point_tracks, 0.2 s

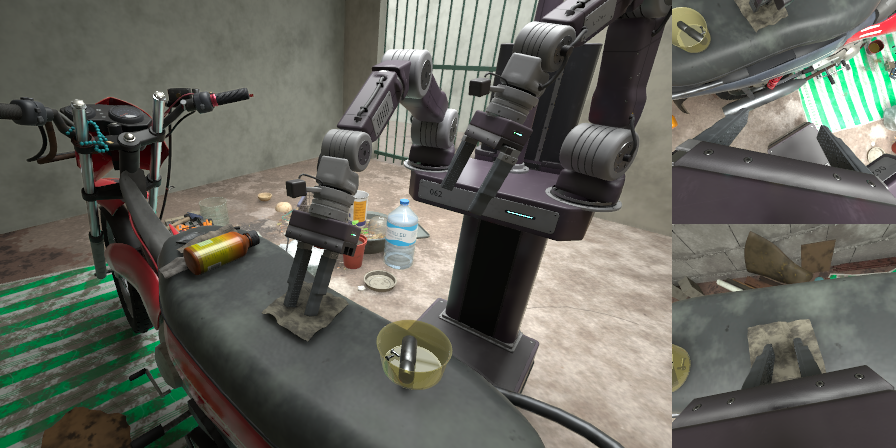R -55 129 568, -28 96 -4, -83 -22 52, 32. L 233 -55 649, -35 86 37, -12 -44 89, 110. Camera 384, 1 -90 -44
0: (321.8, 231.4, 0.573)
1: (313.6, 308.2, 0.554)
2: (288.6, 297.3, 0.581)
10: (494.9, 131.4, 0.604)
11: (446.7, 181.6, 0.707)
12: (477.7, 207.2, 0.591)

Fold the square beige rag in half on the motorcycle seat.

0: (328.6, 235.0, 0.571)
1: (313.8, 310.9, 0.556)
2: (292.6, 297.2, 0.589)
10: (494.8, 131.4, 0.604)
11: (446.6, 181.6, 0.707)
12: (477.6, 207.2, 0.591)
